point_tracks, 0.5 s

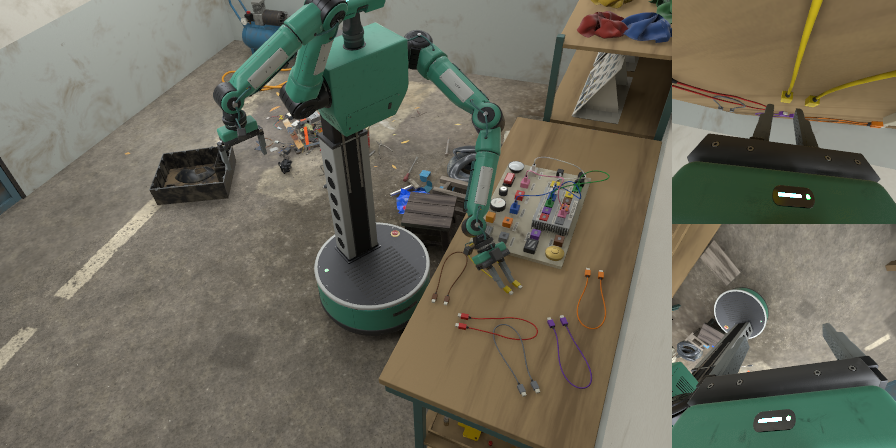R -274 -201 1671, 12 72 68, -85 43 -31, 110. L 558 190 1804, 48 87 -10, 85 -43 30, 30. Base. Camera 1471, -12 -72 -68
0: (235.4, 123.7, 1.589)
1: (263.9, 148.6, 1.691)
2: (225.6, 165.5, 1.652)
10: (486.2, 248.7, 1.816)
11: (510.3, 277.3, 1.811)
12: (498.8, 284.2, 1.796)
base: (0.000, 0.000, 0.000)

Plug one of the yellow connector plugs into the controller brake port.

0: (235.5, 123.8, 1.589)
1: (264.0, 148.7, 1.691)
2: (225.6, 165.5, 1.651)
10: (486.8, 248.4, 1.816)
11: (511.0, 276.9, 1.811)
12: (499.5, 283.9, 1.796)
